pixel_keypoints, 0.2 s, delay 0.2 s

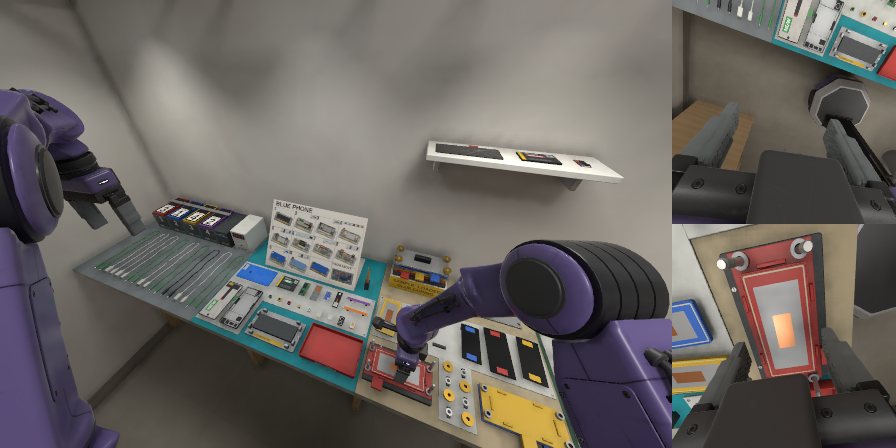R 187 393 640, 0 80 61, -34 57 -75, 79. L -479 2 490, 0 80 60, 98 13 -17, 94. Base. Camera 765, 0 -80 -60

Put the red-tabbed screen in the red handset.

R599655466583661475593718463 L244423499303505499261495499 B500500500
